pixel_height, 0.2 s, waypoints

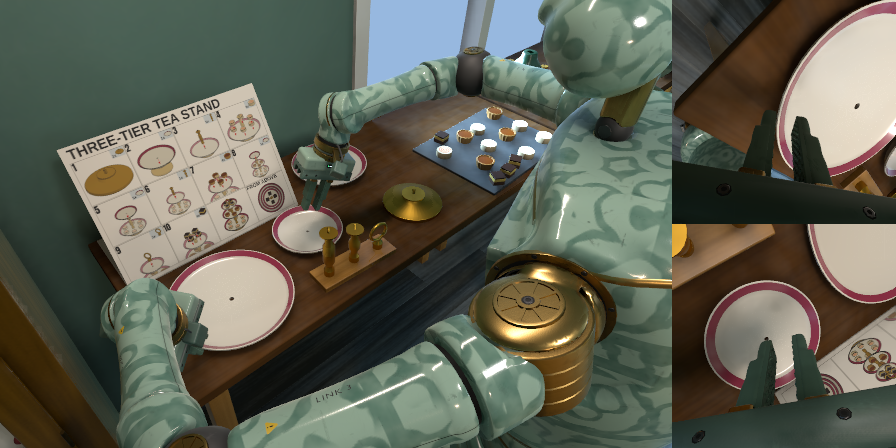R -54 645 777, -31 94 -14, -86 -34 -38, 16. L -239 700 473, 10 91 40, 20 -41 89, 16. Base. Camera 752, 0 67 74, 100 0 0

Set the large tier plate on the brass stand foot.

R292218086497467505500 L198342045500500500500 B500500500
